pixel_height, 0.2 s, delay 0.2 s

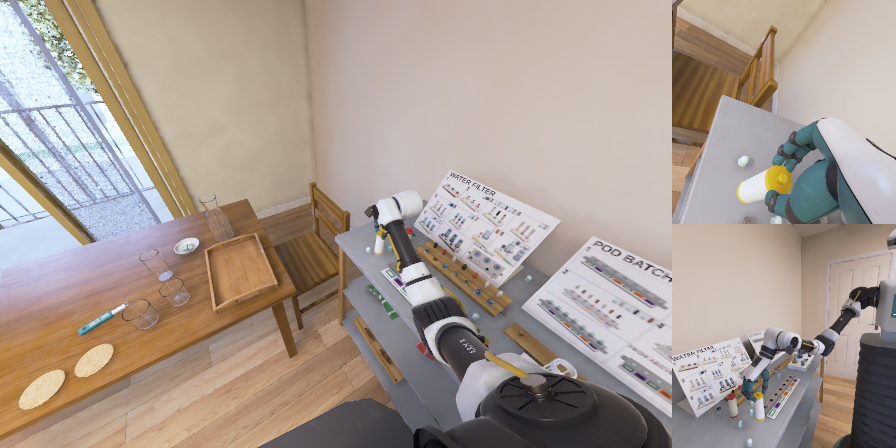R 167 561 618, 1 100 0, -17 0 99, 27, tips 15 24 124, 24 65 126, 6 66 126, -10 41 57, -22 41 52. Base. Head -22 40. Camera 723, 0 64 76, 100 0 0

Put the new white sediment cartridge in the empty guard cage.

R383214243500506500485t501518496i499491497m500490496r500502499l500501499 B500500500 E500500
